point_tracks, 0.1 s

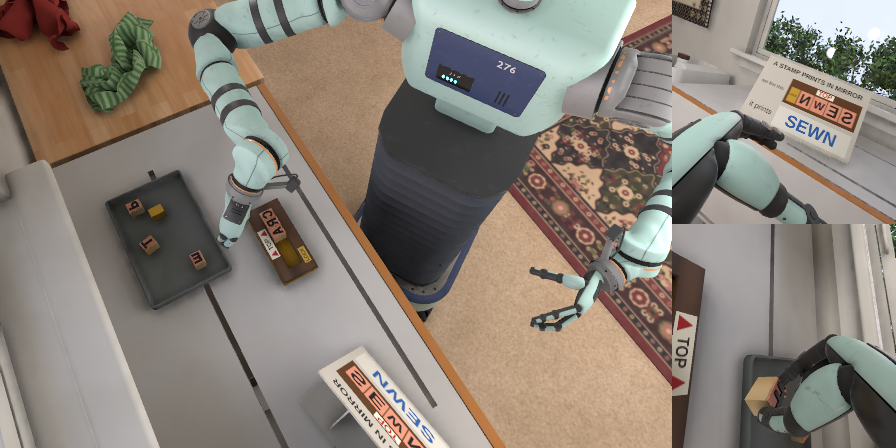R -208 15 883, -37 21 91, -31 89 -33, 14, tips 13 21 104, 13 59 105, 6 37 59. L 365 131 830, -94 1 35, 18 -85 50, 81, tips 13 10 103, 18 -89 104, 3 -89 105. Base. Camera 1673, 4 -43 -90
0: (238.7, 216.6, 0.774)
1: (231.3, 222.7, 0.889)
2: (224.4, 238.3, 0.877)
3: (0.013, 0.021, 0.104)
4: (0.013, 0.059, 0.105)
5: (0.006, 0.037, 0.059)
10: (611.0, 298.1, 0.788)
11: (534.2, 270.1, 0.855)
12: (536.5, 321.2, 0.804)
13: (0.013, 0.010, 0.103)
14: (0.018, -0.089, 0.104)
15: (0.003, -0.089, 0.105)
base: (0.000, 0.000, 0.000)

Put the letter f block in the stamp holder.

0: (259.6, 220.7, 0.773)
1: (251.6, 225.8, 0.887)
2: (246.2, 234.4, 0.882)
3: (0.015, 0.025, 0.104)
4: (0.013, 0.055, 0.104)
5: (0.006, 0.037, 0.058)
10: (611.1, 298.2, 0.788)
11: (534.3, 270.2, 0.855)
12: (536.6, 321.3, 0.804)
